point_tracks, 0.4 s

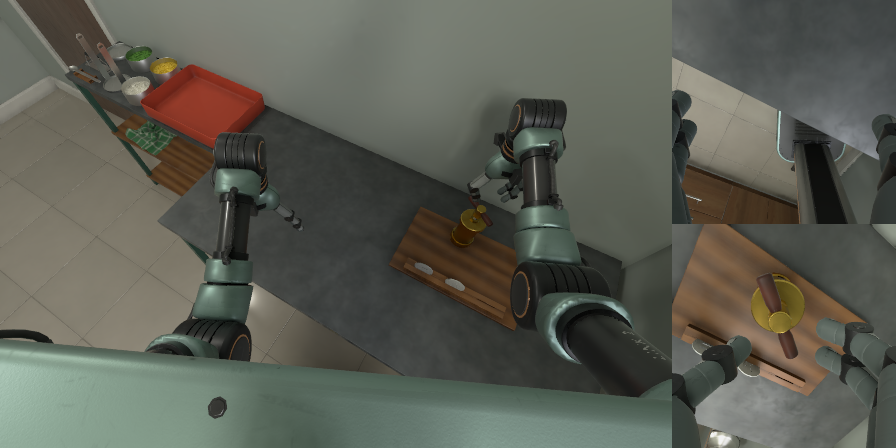R 370 -68 772, 7 50 86, 99 -12 -2, 47, tips 0 -33 145, 12 31 146, -12 31 146. L -159 0 744, 0 50 86, 100 7 -4, 126, tips 0 75 145, 12 -74 147, -12 -74 147. Base. Camera 862, 0 -50 -87
0: (509.4, 161.3, 0.668)
1: (475.6, 196.1, 0.772)
2: (503.5, 192.8, 0.771)
3: (0.000, -0.033, 0.145)
4: (0.012, 0.031, 0.146)
5: (-0.012, 0.031, 0.146)
10: (255.2, 192.8, 0.640)
11: (297.7, 225.5, 0.741)
12: (235.2, 220.9, 0.747)
13: (0.000, 0.075, 0.145)
14: (0.012, -0.074, 0.147)
15: (-0.012, -0.074, 0.147)
base: (0.000, 0.000, 0.000)

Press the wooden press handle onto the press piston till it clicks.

0: (515.9, 151.7, 0.644)
1: (479.6, 189.2, 0.748)
2: (509.5, 185.6, 0.747)
3: (0.000, -0.034, 0.145)
4: (0.012, 0.033, 0.147)
5: (-0.012, 0.033, 0.146)
10: (255.3, 192.7, 0.641)
11: (297.8, 225.4, 0.741)
12: (235.4, 220.8, 0.747)
